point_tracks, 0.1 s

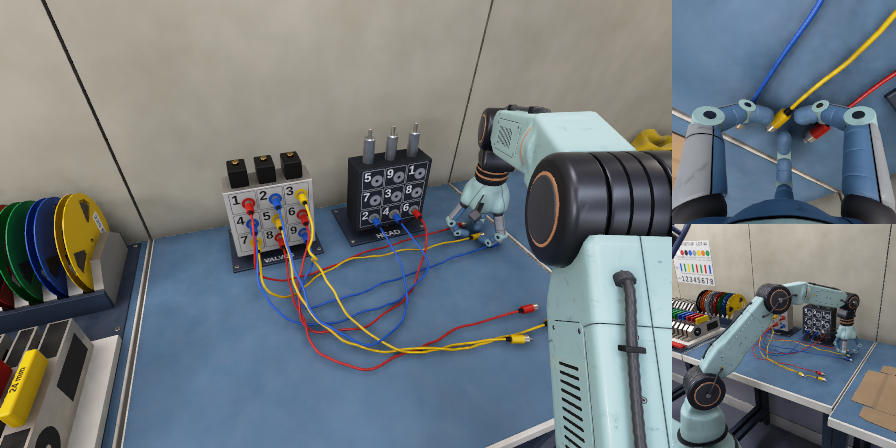R 312 27 749, 5 78 62, -47 -53 71, 26, tips 0 -21 132, 18 11 133, -19 11 133. Base. Head -18 38. Camera 488, 0 -79 -62
0: (485.7, 190.1, 0.675)
1: (481.4, 240.8, 0.733)
2: (465.7, 229.3, 0.765)
3: (0.000, -0.021, 0.132)
4: (0.018, 0.011, 0.133)
5: (-0.019, 0.011, 0.133)
base: (0.000, 0.000, 0.000)
head: (-0.314, 0.664)

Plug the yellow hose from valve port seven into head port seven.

0: (485.9, 190.9, 0.677)
1: (481.7, 241.4, 0.735)
2: (465.8, 229.8, 0.768)
4: (0.019, 0.010, 0.133)
